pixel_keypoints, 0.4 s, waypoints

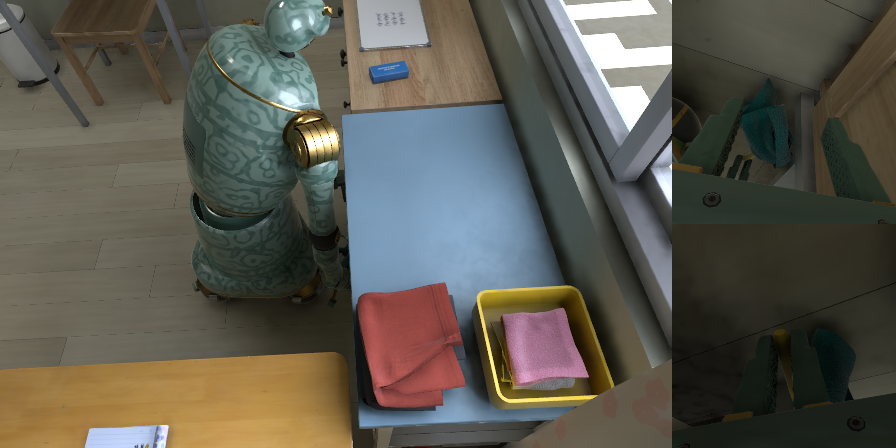R 41 242 1771, 19 28 94, -97 -9 22, 12. L 0 -94 1842, 17 81 57, 97 -22 2, 60. Base. Camera 1695, -6 -55 -83

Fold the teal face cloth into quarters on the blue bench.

R501586496510591498505589496 L494425501509460500489467500 B500500500
